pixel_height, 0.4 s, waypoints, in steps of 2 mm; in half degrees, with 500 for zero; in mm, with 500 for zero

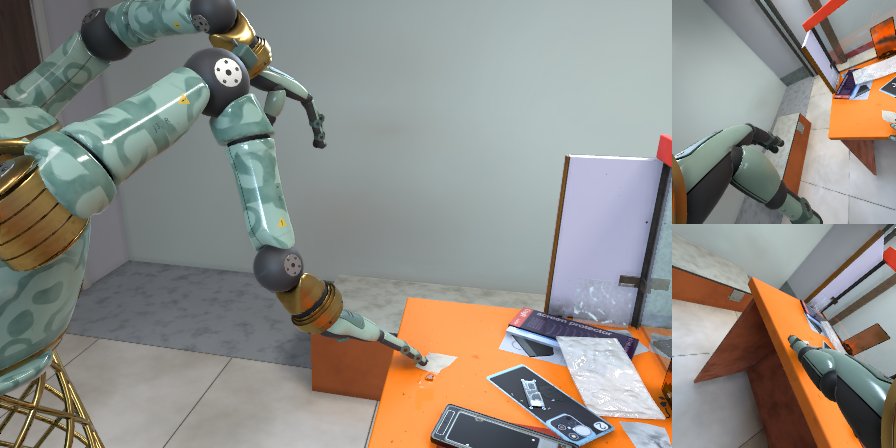R 24 418 587, 0 100 0, 96 0 27, 26, tips 47 87 63, 22 121 81, 3 129 85. L -65 143 749, 0 100 0, -81 0 -59, 81, tips 13 10 103, 18 -89 104, 3 -89 105. Camera 1070, 0 33 94, 100 1 0

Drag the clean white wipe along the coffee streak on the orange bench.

R357381324500498499499t500500500i500500499m500499501 L290144463500500500500
